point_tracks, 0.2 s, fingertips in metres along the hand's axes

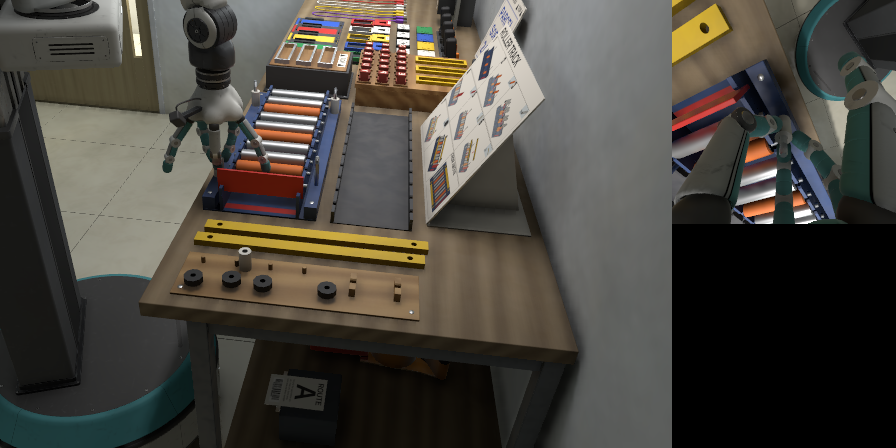R -223 -122 1149, -6 83 56, -11 -56 82, 19, tips 0 -17 145, 89 -29 145, 9 14 146, -11 15 146, -89 -29 145. Base. Camera 1425, 6 -82 -56
0: (213.6, 98.4, 1.082)
1: (216.4, 163.1, 1.133)
2: (217.4, 153.4, 1.165)
3 thumb: (0.000, -0.017, 0.145)
4 index: (0.089, -0.029, 0.145)
5 middle: (0.009, 0.014, 0.146)
6 ring: (-0.011, 0.015, 0.146)
7 little: (-0.089, -0.029, 0.145)
base: (0.000, 0.000, 0.000)

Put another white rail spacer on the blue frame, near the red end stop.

0: (213.6, 98.4, 1.082)
1: (216.3, 164.9, 1.128)
2: (217.7, 151.8, 1.171)
3 thumb: (0.000, -0.024, 0.146)
4 index: (0.103, -0.033, 0.137)
5 middle: (0.013, 0.019, 0.146)
6 ring: (-0.014, 0.019, 0.146)
7 little: (-0.102, -0.033, 0.137)
